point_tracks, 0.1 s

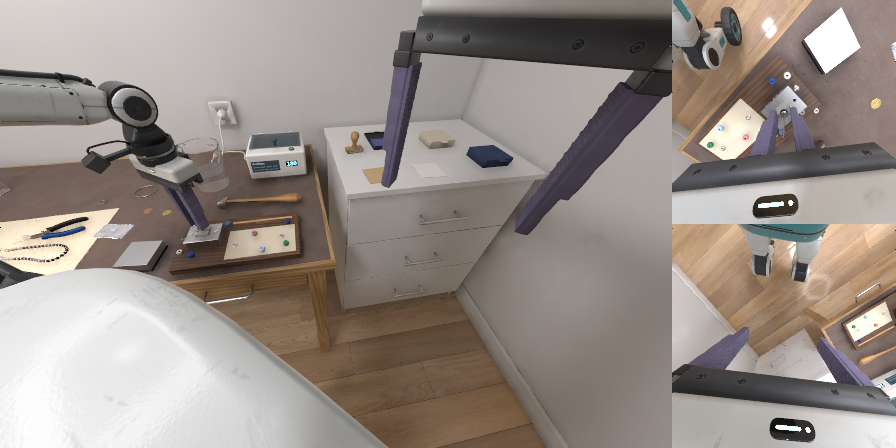R 123 -33 239, 0 72 69, -83 -39 40, 128. L -334 -6 540, 0 72 69, -90 -30 32, 24. Camera 451, 0 -72 -69
0: (512.5, 51.4, 0.155)
1: (532.6, 218.7, 0.209)
2: (386.3, 171.9, 0.268)
10: (171.1, 177.8, 0.457)
11: (190.2, 218.0, 0.547)
12: (203.0, 223.5, 0.533)

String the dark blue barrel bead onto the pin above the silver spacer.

0: (512.1, 51.4, 0.156)
1: (532.3, 218.6, 0.209)
2: (386.1, 171.9, 0.268)
10: (170.3, 176.6, 0.454)
11: (189.6, 217.1, 0.545)
12: (202.5, 222.5, 0.531)
